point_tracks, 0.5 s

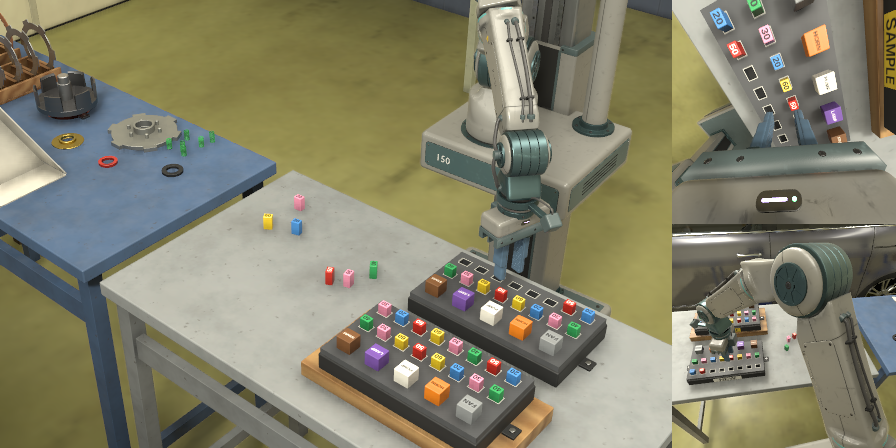R 292 74 1677, 0 83 56, -84 30 -45, 29. Camera 1107, 0 -82 -57
0: (515.5, 207.4, 1.609)
1: (519.0, 262.1, 1.688)
2: (496.8, 271.5, 1.666)

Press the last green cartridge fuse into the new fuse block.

0: (437.8, 188.9, 1.655)
1: (447.8, 245.6, 1.727)
2: (420.4, 249.0, 1.719)
